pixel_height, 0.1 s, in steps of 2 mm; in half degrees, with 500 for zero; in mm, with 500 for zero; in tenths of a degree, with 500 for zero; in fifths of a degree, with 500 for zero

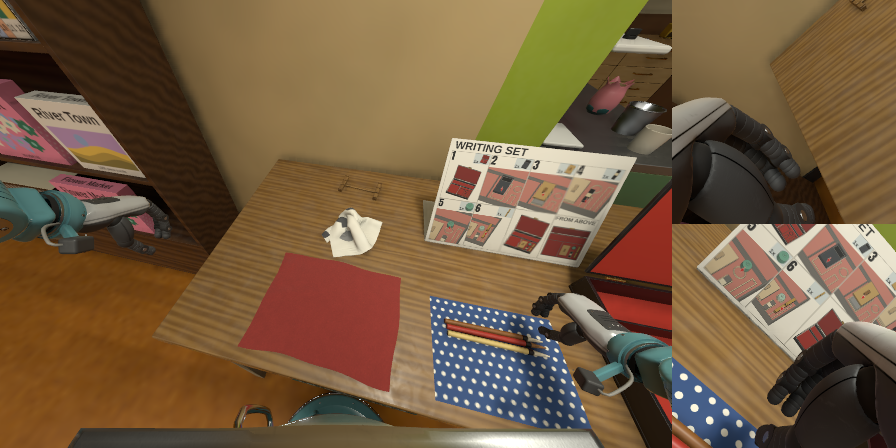R 425 478 154, 4 98 19, 20 -20 96, 19, tips 14 30 124, 21 64 125, 4 64 125. L -359 357 270, 0 100 1, -13 1 -99, 23, tips 15 -28 124, 21 -66 125, 4 -66 125. Base. Head 0 49. Camera 1363, 0 75 66, 100 0 0

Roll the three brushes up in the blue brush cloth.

R531310443501498500501t500501500i500500500m500499500 L155240503t500500500i500500500m499500499 B488496493
